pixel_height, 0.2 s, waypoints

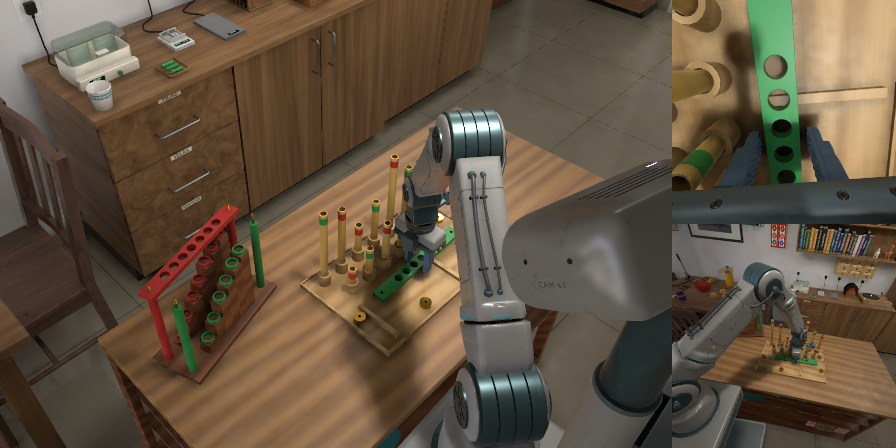R 190 1089 1015, 4 100 4, 71 0 -70, 44. Base. Camera 1119, 0 69 72, 100 0 0

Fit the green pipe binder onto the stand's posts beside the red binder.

R417260029500500500460 B500500500
